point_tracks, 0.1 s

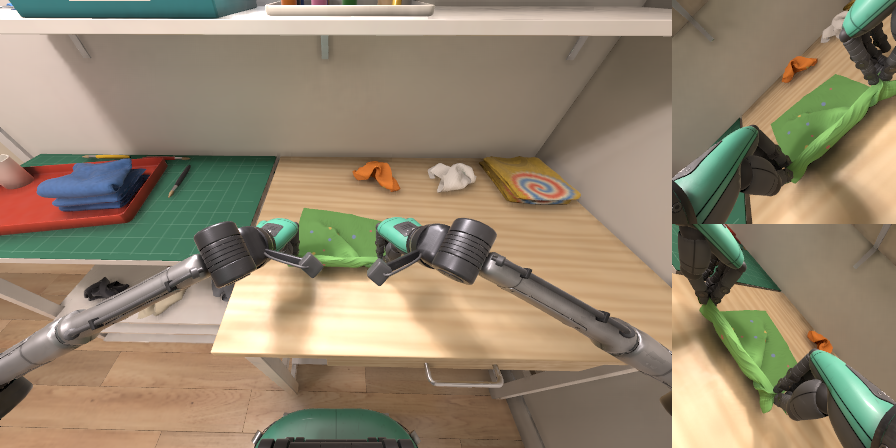R 106 69 487, 0 57 82, -34 -77 54, 0, tips 15 41 124, 22 52 126, 2 48 126, -13 47 122, -28 49 109. L -98 70 491, 0 58 81, -21 80 -57, 0, tips 15 -43 124, 22 -51 126, 2 -47 125, -12 -46 122, -27 -49 109. Base. Head 0 36. Camera 458, 0 -68 -73
0: (395.9, 222.8, 0.389)
1: (385.7, 258.5, 0.482)
2: (381.5, 250.7, 0.492)
3: (0.015, 0.041, 0.124)
4: (0.022, 0.052, 0.126)
5: (0.002, 0.048, 0.126)
6: (-0.013, 0.047, 0.122)
7: (-0.028, 0.049, 0.109)
10: (279.2, 222.8, 0.393)
11: (289.0, 258.8, 0.485)
12: (291.9, 250.8, 0.496)
13: (0.015, -0.043, 0.124)
14: (0.022, -0.051, 0.126)
15: (0.002, -0.047, 0.125)
16: (-0.012, -0.046, 0.122)
17: (-0.027, -0.049, 0.109)
base: (0.000, 0.000, 0.000)
head: (0.001, 0.628)

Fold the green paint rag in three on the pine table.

0: (395.4, 231.6, 0.396)
1: (386.2, 269.4, 0.481)
2: (381.9, 261.7, 0.493)
3: (0.019, 0.072, 0.108)
4: (0.018, 0.031, 0.117)
5: (0.005, 0.038, 0.120)
7: (-0.028, 0.050, 0.109)
10: (279.4, 232.0, 0.399)
11: (288.4, 270.0, 0.484)
12: (291.5, 262.1, 0.497)
13: (0.019, -0.073, 0.108)
14: (0.019, -0.031, 0.117)
15: (0.005, -0.038, 0.120)
17: (-0.028, -0.049, 0.109)
